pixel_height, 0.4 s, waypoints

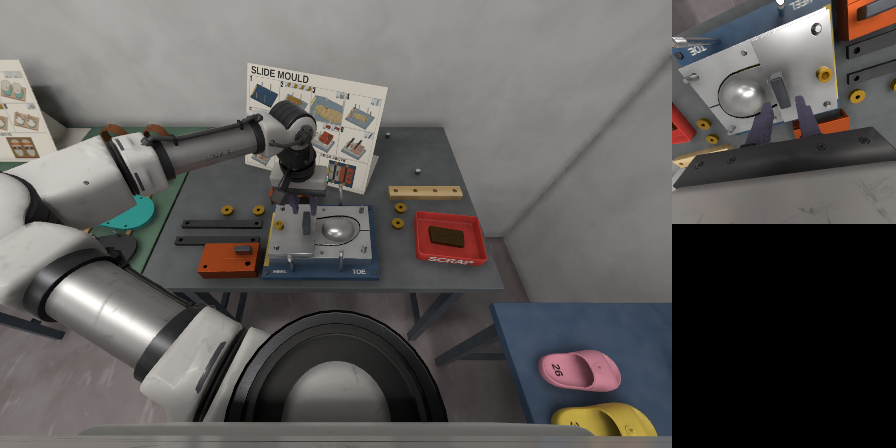R -74 495 399, 0 100 1, -100 0 10, 32. Base. Head 0 54. Camera 609, 0 81 58, 100 0 0

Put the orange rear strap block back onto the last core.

R302183111500590501500 B500500500 E499500
